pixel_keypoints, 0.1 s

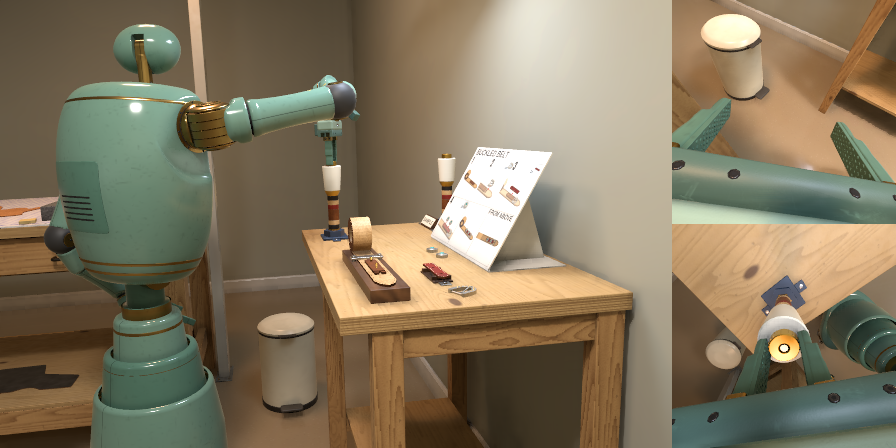R -14 -193 1681, 4 99 17, -26 17 -95, 31. L -509 307 1854, 68 41 61, 57 23 -79, 110. Base. Camera 1201, -4 -98 -17

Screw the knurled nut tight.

R493345500497404496492405504 L318617500 B500500500
